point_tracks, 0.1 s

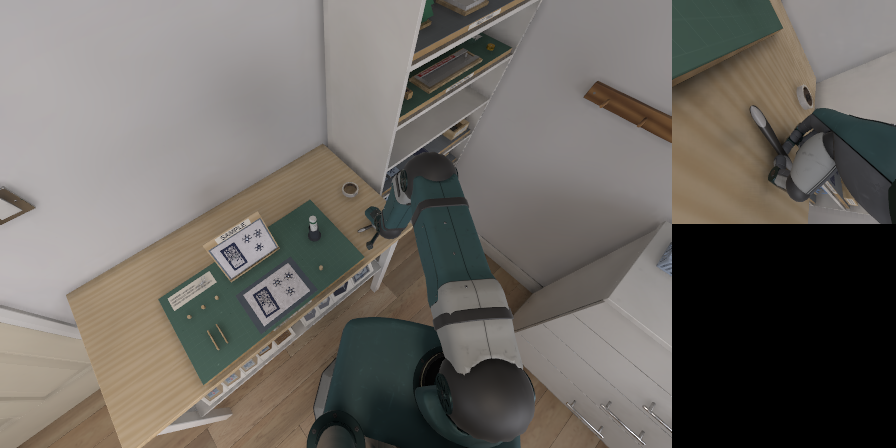R 158 0 1124, 30 33 89, -48 -76 44, 0, tips 19 35 106, 19 54 107, 7 46 62. Base. Camera 971, 0 -50 -86
0: (370.3, 211.4, 1.017)
1: (377.6, 225.0, 1.120)
2: (374.8, 221.0, 1.129)
3: (0.019, 0.035, 0.106)
4: (0.019, 0.054, 0.107)
5: (0.007, 0.046, 0.062)
base: (0.000, 0.000, 0.000)

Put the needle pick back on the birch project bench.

0: (370.3, 211.4, 1.017)
1: (377.8, 225.1, 1.120)
2: (374.7, 220.8, 1.129)
3: (0.019, 0.033, 0.106)
4: (0.019, 0.056, 0.107)
